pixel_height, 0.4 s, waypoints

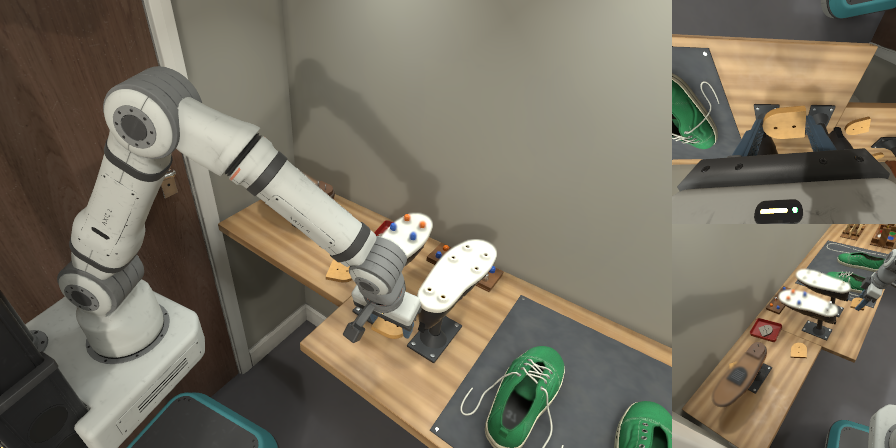R 99 635 523, 18 94 28, -84 0 55, 59. Camera 778, -1 60 80, 100 1 0

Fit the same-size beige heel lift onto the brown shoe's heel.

R374261220500502501492
